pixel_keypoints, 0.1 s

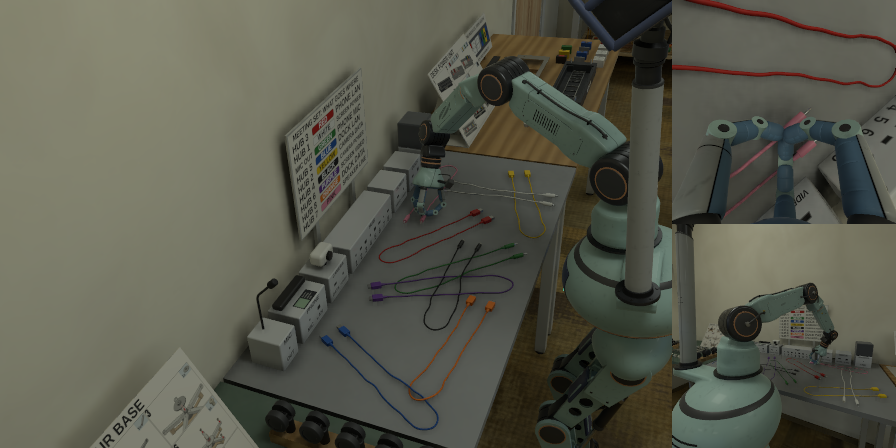R 268 -24 2093, -9 97 20, -99 -7 -9, 1, tips 0 -9 132, 7 4 127, -7 6 133. Base. Camera 1977, -9 -83 -55

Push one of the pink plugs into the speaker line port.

R592423497589482497585482497t500506496i497499499m509493492
